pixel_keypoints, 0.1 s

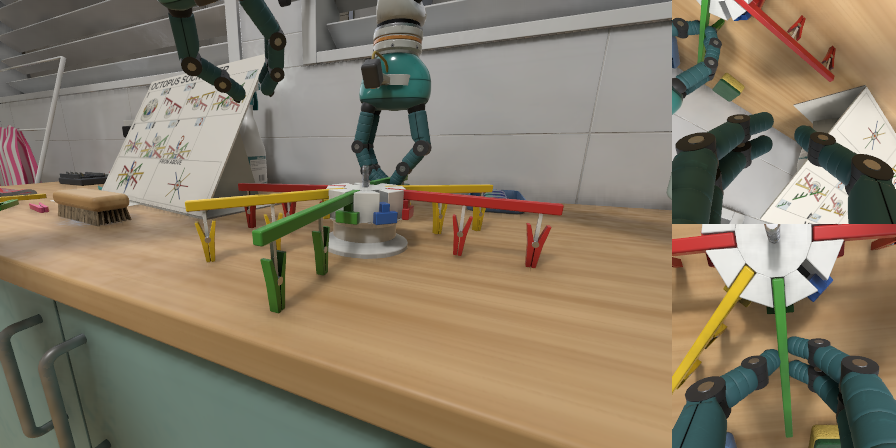R 72 -65 419, -2 96 26, -89 -14 44, 3, tips 0 -11 145, 12 9 146, -12 10 147. L -100 -163 353, 19 54 82, -94 34 -1, 18, tips 0 18 146, 12 -17 146, -12 -17 147. Base. Head 0 14. Camera 1001, 0 -97 -25

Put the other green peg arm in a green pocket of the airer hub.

R557290502557431504544430499t500510496i500490496m500492497 L354114500t500500500i500499500m500500500 B500500500
